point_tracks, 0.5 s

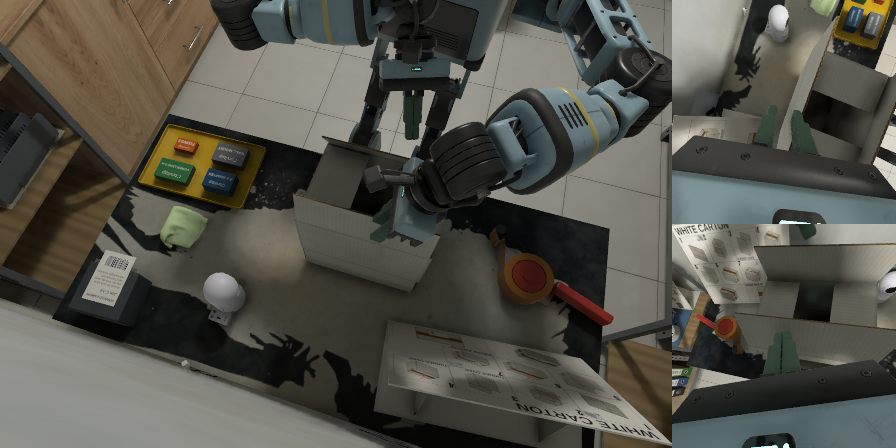R 134 -163 758, 3 92 38, -100 4 0, 0. L 70 5 675, -41 38 83, 18 -86 48, 22. Base. Camera 1727, -2 -40 -92
0: (413.3, 58.8, 0.712)
1: (416.4, 131.0, 0.758)
2: (405.2, 131.5, 0.758)
10: (423.2, 193.2, 0.575)
11: (380.8, 215.0, 0.685)
12: (377.4, 237.6, 0.665)
base: (0.000, 0.000, 0.000)

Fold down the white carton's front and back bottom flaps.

0: (405.3, 85.7, 0.748)
1: (413.3, 154.1, 0.781)
2: (399.7, 155.0, 0.780)
10: (436.9, 174.7, 0.646)
11: (390.4, 209.7, 0.739)
12: (390.9, 219.2, 0.727)
